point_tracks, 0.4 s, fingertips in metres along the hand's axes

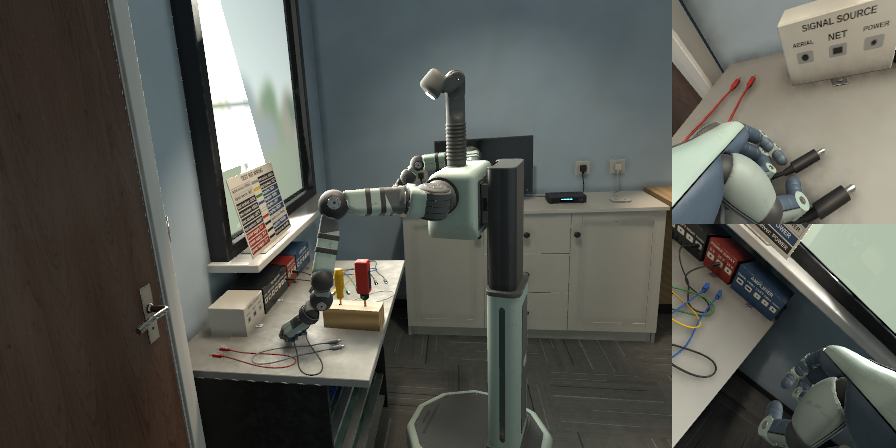R 232 -34 2229, 3 100 9, -95 0 33, 9, tips 15 24 90, 14 55 92, 5 37 62, -8 34 56. L -134 365 1582, 3 71 70, 94 -25 21, 9, tips 15 -24 91, 15 -55 92, 6 -37 62, -8 -34 56. Base. Camera 739, -8 -96 -25
0: (385.7, 188.9, 2.218)
1: (389.5, 215.5, 2.224)
2: (383.1, 215.5, 2.234)
3 thumb: (0.015, 0.024, 0.090)
4 index: (0.014, 0.055, 0.092)
5 middle: (0.005, 0.037, 0.062)
6 ring: (-0.008, 0.034, 0.056)
10: (289.8, 315.2, 1.497)
11: (297.6, 335.5, 1.585)
12: (289.0, 338.3, 1.579)
13 thumb: (0.015, -0.024, 0.091)
14 index: (0.015, -0.055, 0.092)
15 middle: (0.006, -0.037, 0.062)
16 ring: (-0.008, -0.034, 0.056)
base: (0.000, 0.000, 0.000)

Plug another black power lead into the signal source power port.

5 middle: (0.005, 0.037, 0.063)
10: (290.0, 316.4, 1.499)
11: (297.8, 336.6, 1.586)
12: (289.3, 339.3, 1.580)
13 thumb: (0.015, -0.025, 0.091)
14 index: (0.015, -0.054, 0.092)
15 middle: (0.006, -0.037, 0.063)
16 ring: (-0.008, -0.034, 0.055)
